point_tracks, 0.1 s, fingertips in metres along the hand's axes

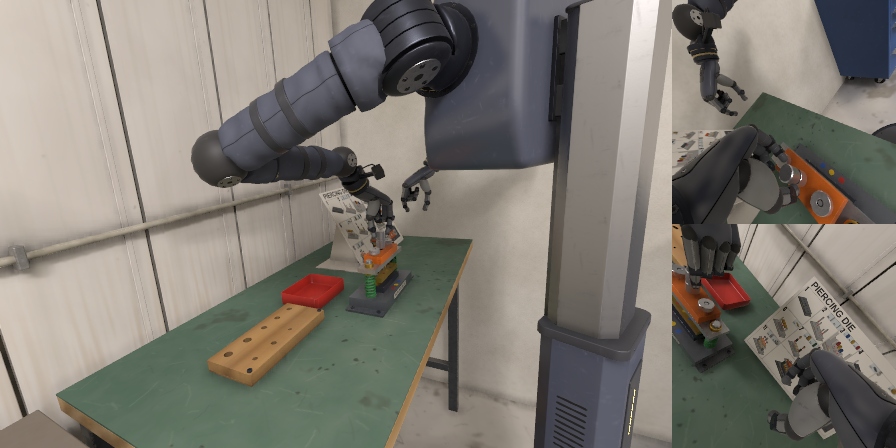R 268 -55 1065, 11 97 23, -97 6 21, 25, tips 15 19 124, 15 75 125, 7 44 74, -10 41 66, -21 39 60. L 121 21 859, 9 97 22, -78 20 -59, 20, tips 15 -22 124, 15 -71 125, 6 -43 74, -10 -40 66, -21 -39 60. Base. Camera 1206, -8 -97 -21
0: (413.0, 170.6, 1.038)
1: (422.0, 206.1, 1.060)
2: (408.2, 207.1, 1.070)
3 thumb: (0.015, 0.019, 0.124)
4 index: (0.015, 0.075, 0.125)
5 middle: (0.007, 0.044, 0.074)
6 ring: (-0.010, 0.041, 0.066)
7 little: (-0.021, 0.039, 0.060)
10: (377.5, 186.4, 0.832)
11: (374.8, 232.3, 0.847)
12: (385.1, 229.1, 0.870)
13 thumb: (0.015, -0.022, 0.124)
14 index: (0.015, -0.071, 0.125)
15 middle: (0.006, -0.043, 0.074)
16 ring: (-0.010, -0.040, 0.066)
17 little: (-0.021, -0.039, 0.060)
base: (0.000, 0.000, 0.000)

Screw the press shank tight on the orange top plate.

0: (413.1, 170.4, 1.037)
1: (422.2, 205.9, 1.060)
2: (408.3, 206.9, 1.069)
3 thumb: (0.015, 0.019, 0.125)
6 ring: (-0.010, 0.040, 0.065)
7 little: (-0.021, 0.040, 0.060)
10: (377.3, 186.5, 0.831)
11: (375.1, 232.6, 0.844)
12: (384.3, 229.2, 0.871)
13 thumb: (0.015, -0.023, 0.124)
15 middle: (0.006, -0.044, 0.074)
17 little: (-0.022, -0.039, 0.059)
